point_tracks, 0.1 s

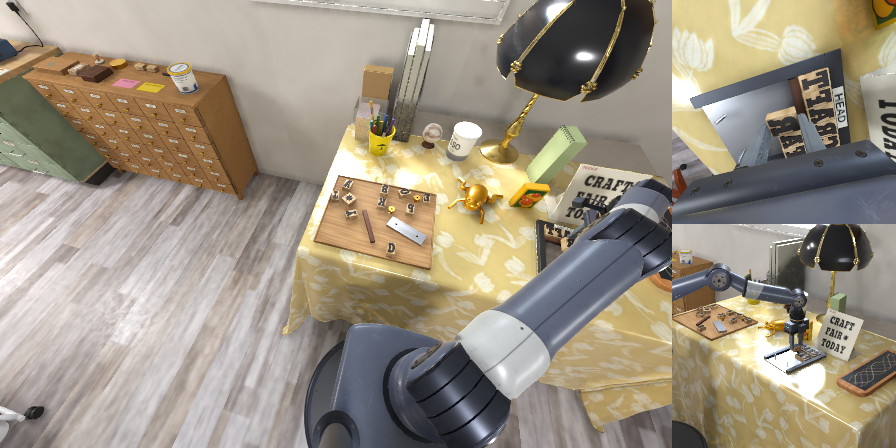R 736 59 785, 0 55 84, 38 -78 51, 41. Base. Camera 751, 0 -56 -83
0: (607.7, 220.6, 0.684)
1: (573.8, 250.3, 0.769)
2: (571.8, 234.3, 0.800)
base: (0.000, 0.000, 0.000)

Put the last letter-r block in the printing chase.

0: (607.3, 221.6, 0.686)
1: (573.4, 250.3, 0.772)
2: (571.6, 235.9, 0.800)
